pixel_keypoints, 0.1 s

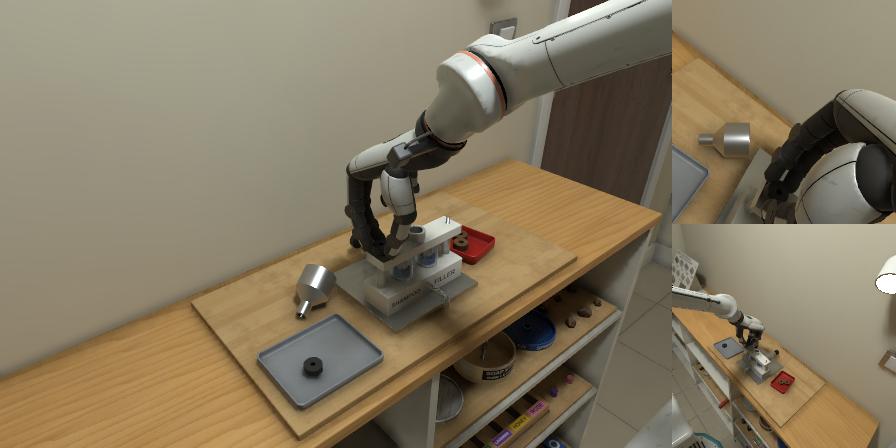R 68 25 776, 4 86 51, -64 -37 67, 16, tips 21 47 176, 34 84 178, 9 85 178, -15 60 80, -31 59 73. Base. Camera 577, -4 -85 -52

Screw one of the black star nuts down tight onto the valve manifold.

R546415501549529506541520495t502517495i498491497m500491497r500500500l501500501
